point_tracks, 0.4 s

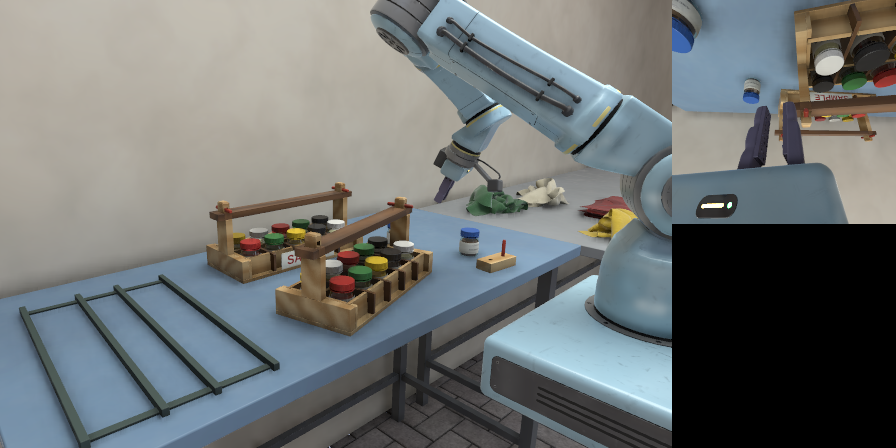R 224 -60 1037, -33 80 51, -51 30 -81, 16. Base. Camera 383, 0 -97 -26
0: (465.6, 145.9, 0.976)
1: (442.3, 193.0, 1.052)
2: (436.8, 197.4, 1.023)
base: (0.000, 0.000, 0.000)

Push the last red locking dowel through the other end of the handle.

0: (465.3, 149.6, 1.017)
1: (469.6, 201.3, 1.071)
2: (466.6, 206.6, 1.041)
